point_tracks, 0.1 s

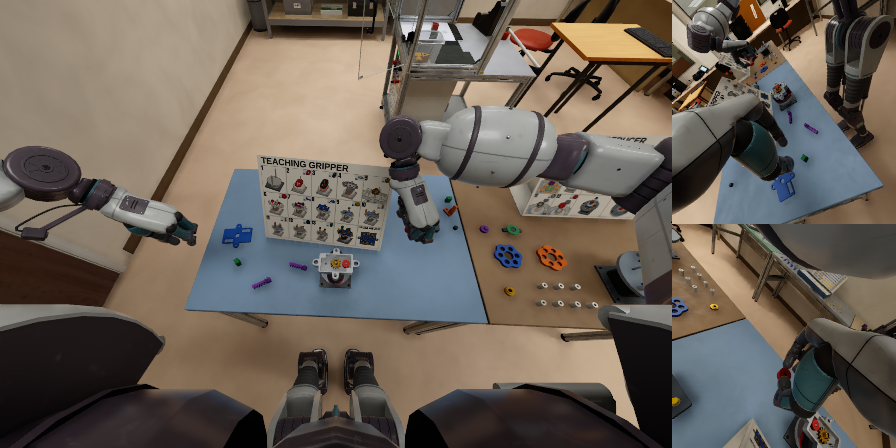R 198 17 605, 1 50 86, 36 80 -47, 8, tips 24 37 134, 27 74 136, 9 56 78. L -398 42 578, 0 49 87, -100 0 1, 9, tips 21 -37 153, 23 -79 155, 9 -54 93. Base. Head 0 60. Camera 748, 0 -50 -87
0: (422.8, 203.5, 0.501)
1: (405.7, 225.1, 0.611)
2: (410.9, 233.5, 0.598)
3: (0.024, 0.037, 0.134)
4: (0.027, 0.074, 0.136)
5: (0.009, 0.056, 0.078)
10: (146.7, 214.8, 0.474)
11: (175.2, 239.3, 0.578)
12: (186.5, 239.3, 0.578)
13: (0.021, -0.037, 0.153)
14: (0.023, -0.079, 0.155)
15: (0.009, -0.054, 0.093)
base: (0.000, 0.000, 0.000)
head: (-0.001, 1.051)

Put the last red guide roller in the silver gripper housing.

0: (397.9, 207.4, 0.504)
1: (386.0, 229.2, 0.613)
2: (388.4, 235.6, 0.603)
3: (0.024, 0.042, 0.132)
4: (0.027, 0.070, 0.134)
10: (146.6, 215.0, 0.474)
11: (175.2, 239.4, 0.578)
12: (186.5, 239.4, 0.578)
13: (0.022, -0.038, 0.153)
